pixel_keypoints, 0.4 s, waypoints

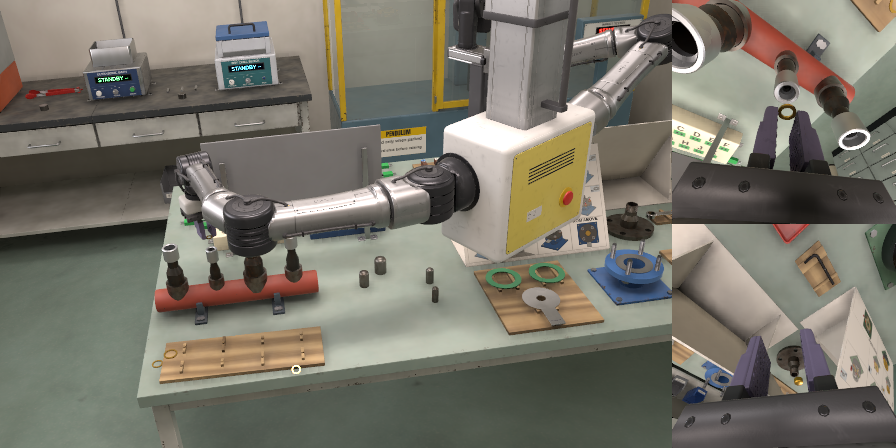R 555 -305 1945, 6 87 50, 35 -48 80, 34. L -323 17 1652, 6 86 50, -86 30 -41, 16. Base. Camera 1045, -6 -87 -50

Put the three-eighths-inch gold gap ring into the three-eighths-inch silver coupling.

R690285500685349500688339500 L364455506367521506377516505
